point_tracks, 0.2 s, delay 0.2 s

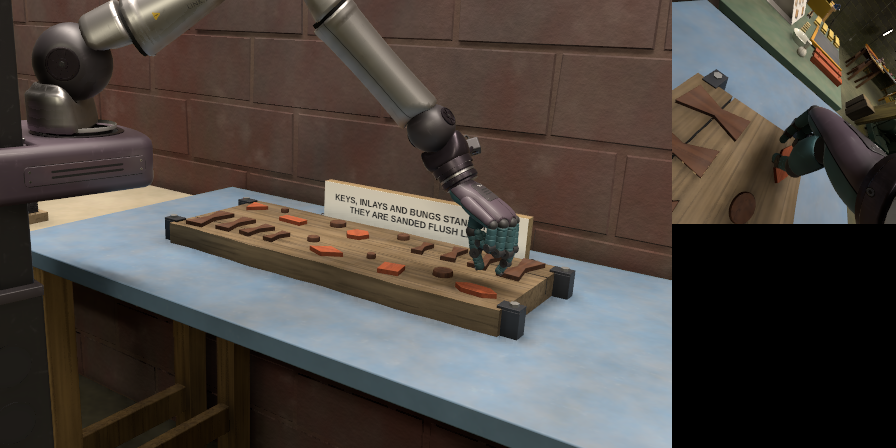R 245 64 1158, -3 96 27, 81 18 -56, 9, tips 15 30 125, 15 64 125, 7 43 74, -10 40 66, -22 39 60. Base. Camera 444, 3 -96 -27
0: (495.7, 189.9, 1.125)
1: (480.5, 261.4, 1.166)
2: (497.4, 265.3, 1.150)
3: (0.015, 0.030, 0.125)
4: (0.015, 0.064, 0.125)
5: (0.007, 0.043, 0.074)
6: (-0.010, 0.040, 0.066)
7: (-0.022, 0.039, 0.060)
base: (0.000, 0.000, 0.000)

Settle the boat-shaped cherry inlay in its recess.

0: (492.5, 195.3, 1.091)
1: (477.0, 268.8, 1.131)
2: (494.3, 272.9, 1.115)
3: (0.016, 0.029, 0.124)
4: (0.016, 0.063, 0.125)
5: (0.007, 0.043, 0.073)
